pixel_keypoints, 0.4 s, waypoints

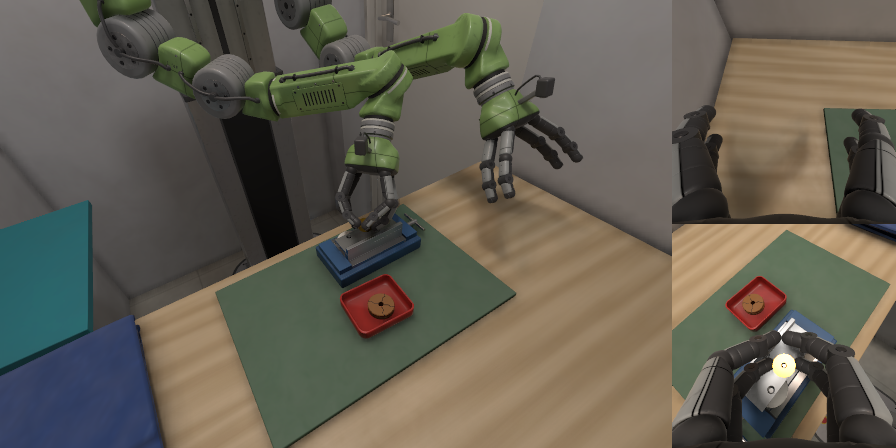R 48 -2 602, -15 99 7, -93 -16 32, 0, tips 19 -10 143, 18 6 142, -18 19 146, -18 -20 146. L 335 -78 564, 42 91 -2, -86 39 -32, 126, tips 18 82 142, 18 -82 142, -18 -82 142, -18 82 142. Base. Camera 494, -9 -74 -66

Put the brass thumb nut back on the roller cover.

R537398499544502488508493513t500479504i500526504m500514501r500487501 L666334500t500500499i500500500m500501500r500500501 B500500500
